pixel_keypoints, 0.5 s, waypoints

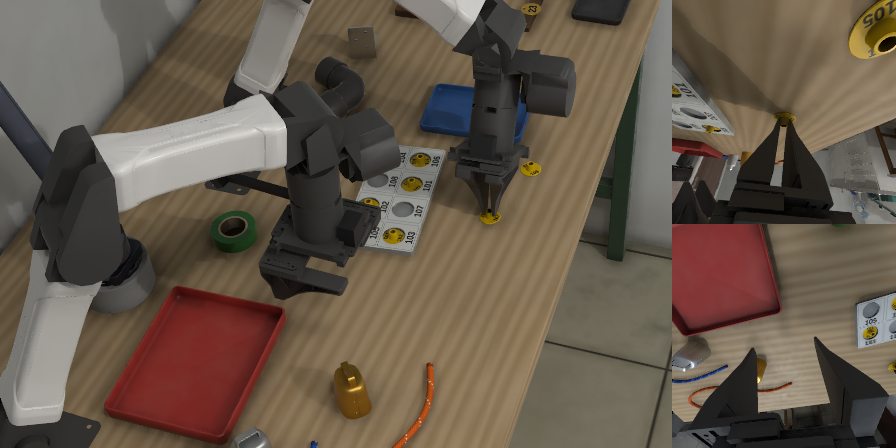R -52 53 1333, 8 68 73, 38 -70 61, 75. L 205 -23 1490, -7 95 29, 93 17 -33, 10. Camera 1083, -12 -70 -71

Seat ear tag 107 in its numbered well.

R444460500 L597312501602448496588446496
